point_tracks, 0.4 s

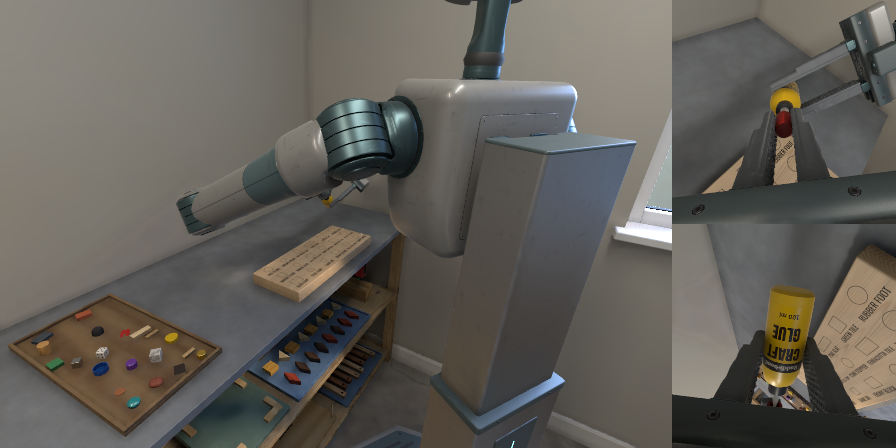R -33 -95 1345, -74 67 -7, 68 72 -16, 41. L -41 -107 1253, 7 15 99, 90 -43 1, 17. Base. Camera 614, 2 -92 -40
0: (349.0, 178.6, 1.354)
1: (321.4, 193.4, 1.350)
2: (331.9, 204.5, 1.340)
10: (320.3, 185.1, 1.134)
11: (328.4, 191.5, 1.253)
12: (319.3, 195.8, 1.252)
base: (0.000, 0.000, 0.000)

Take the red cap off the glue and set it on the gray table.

0: (349.3, 179.9, 1.372)
1: (322.9, 195.3, 1.367)
2: (331.6, 204.6, 1.359)
10: (319.7, 183.5, 1.115)
11: (327.0, 190.6, 1.234)
12: (319.7, 194.0, 1.234)
